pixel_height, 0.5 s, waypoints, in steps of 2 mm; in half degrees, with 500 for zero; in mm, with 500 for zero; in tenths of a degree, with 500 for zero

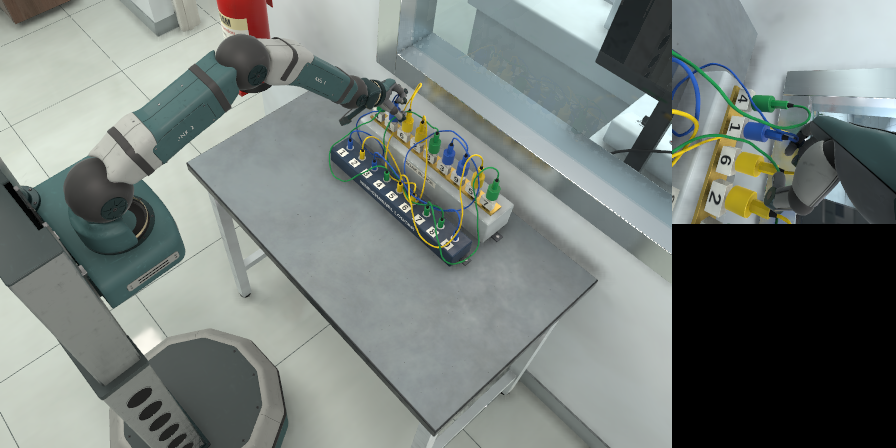R 171 1131 1134, 70 71 -7, 11 0 99, 17, tips 17 26 107, 17 71 108, 6 44 78. Base. Camera 2125, -1 82 57, 100 1 0

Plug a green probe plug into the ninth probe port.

R411111509500502500499t500500500i500497500m500500496 B500500500
